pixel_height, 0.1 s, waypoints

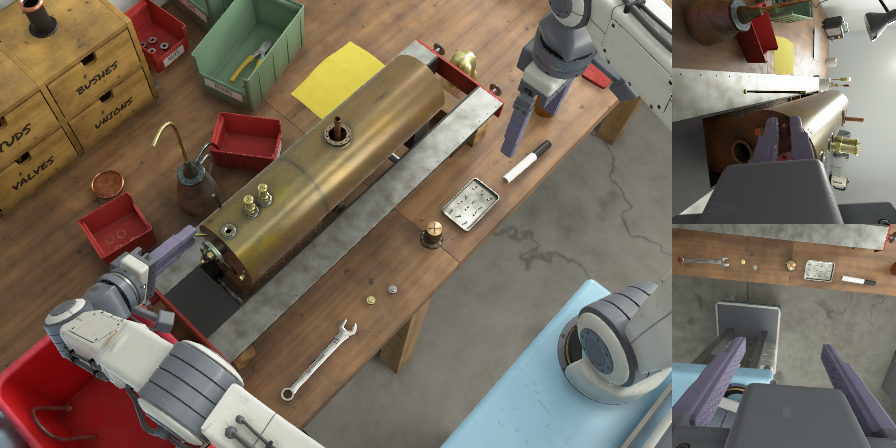R 252 794 534, 0 100 0, 70 0 72, 80. L -241 1067 504, 48 42 77, 24 -91 35, 11. Camera 1317, 0 90 44, 100 0 0

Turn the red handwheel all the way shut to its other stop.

R530125523 L186236249529509506489
